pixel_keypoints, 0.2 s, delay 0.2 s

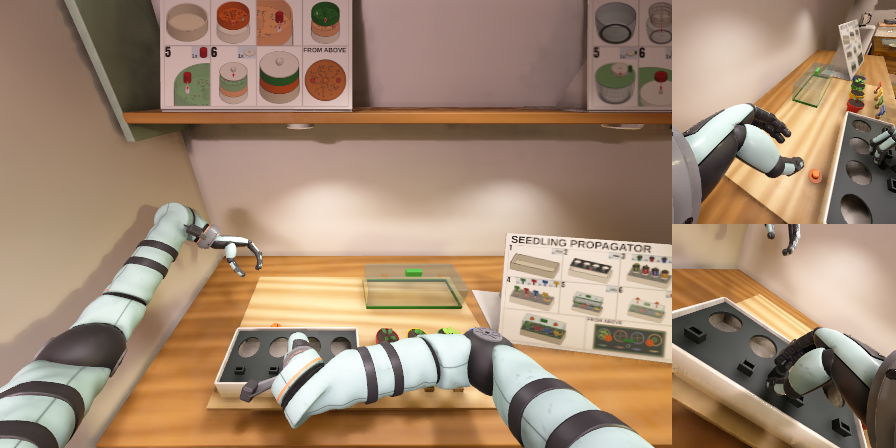R -99 302 495, -26 77 58, 3 -60 80, 20, tips 13 21 104, 18 55 106, 3 54 105. L -223 117 584, 44 90 -3, -64 29 -71, 32, tips 12 -17 104, 18 -61 105, 4 -62 105. Base. Camera 597, 0 -86 -51

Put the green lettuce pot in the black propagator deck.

R464664500453722491457684507t500496500i500507499m500506500 L394504500404573495424558505t500500500i500500500m500499500
